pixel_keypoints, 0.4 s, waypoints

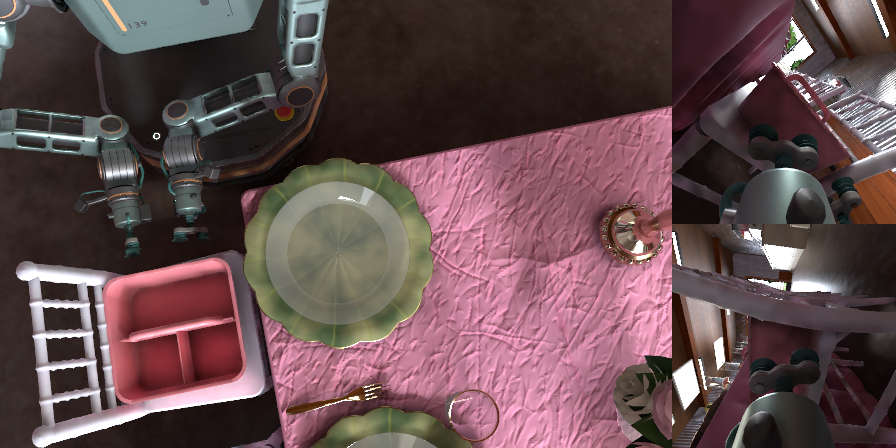R -415 59 1210, 24 95 -18, -34 26 90, 40. L -294 33 1205, 14 97 -20, -82 0 -57, 40. Camera 1582, 0 -20 -98

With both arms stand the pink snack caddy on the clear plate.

R292499492302582507303584477 L356480491357565501366564482
